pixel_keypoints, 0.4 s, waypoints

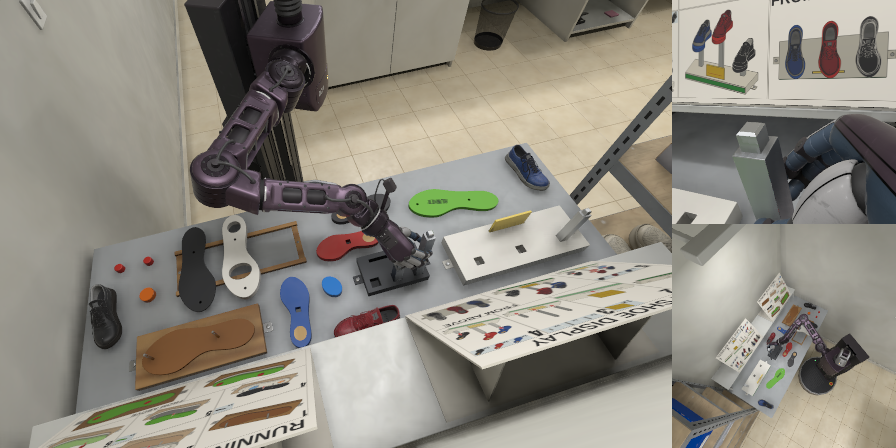R 193 51 781, 76 16 63, 27 81 -53, 22, tips 13 22 105, 18 56 106, 3 57 105, -10 58 102, -23 61 92. Base. Camera 1640, -4 -54 -84

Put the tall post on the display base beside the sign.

R550522500584526493587539507t500505499i500496500m500497500r500491500l500491500 B500500500
